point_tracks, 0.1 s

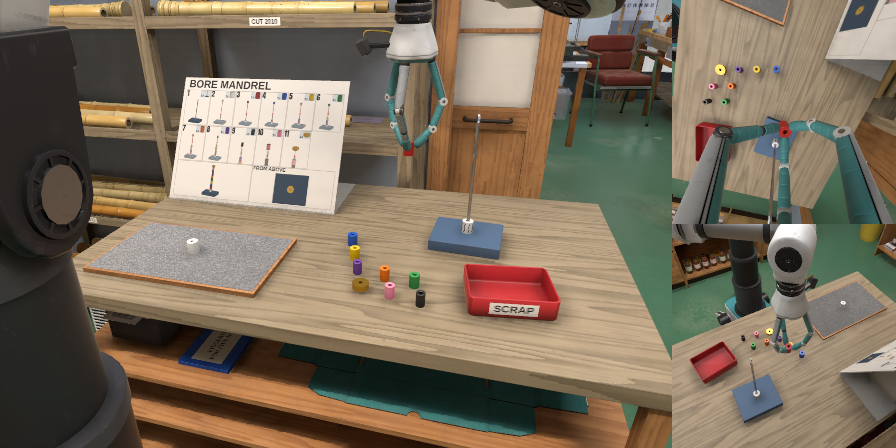R 134 -148 878, 5 88 47, 46 -43 78, 15, tips 0 -13 199, 14 7 199, -11 7 199. Camera 1210, -2 -90 -43
0: (410.6, 73.4, 0.822)
1: (405.5, 144.3, 0.864)
2: (412.1, 138.5, 0.891)
3: (0.000, -0.013, 0.199)
4: (0.014, 0.007, 0.199)
5: (-0.011, 0.007, 0.199)

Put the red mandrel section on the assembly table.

0: (386.3, 119.8, 0.857)
1: (385.1, 183.4, 0.909)
2: (389.1, 179.1, 0.925)
3: (0.000, 0.004, 0.193)
4: (-0.006, -0.005, 0.190)
5: (0.006, -0.003, 0.191)
